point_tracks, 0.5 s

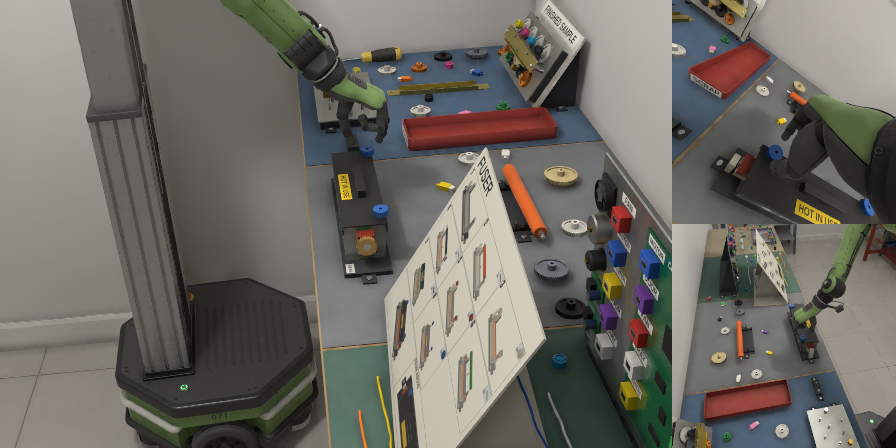R 55 -159 1609, 5 83 55, 100 -9 4, 22, tips 15 21 124, 15 72 125, 6 44 74, -10 40 66. Base. Camera 843, -6 -84 -53
0: (362.4, 76.1, 1.542)
1: (353.4, 137.4, 1.608)
2: (375.9, 135.5, 1.609)
3: (0.015, 0.021, 0.124)
4: (0.015, 0.072, 0.125)
5: (0.006, 0.044, 0.074)
6: (-0.010, 0.040, 0.066)
base: (0.000, 0.000, 0.000)

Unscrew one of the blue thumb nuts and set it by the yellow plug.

0: (363.3, 86.2, 1.552)
1: (354.3, 146.7, 1.618)
2: (376.7, 144.8, 1.619)
5: (0.006, 0.044, 0.075)
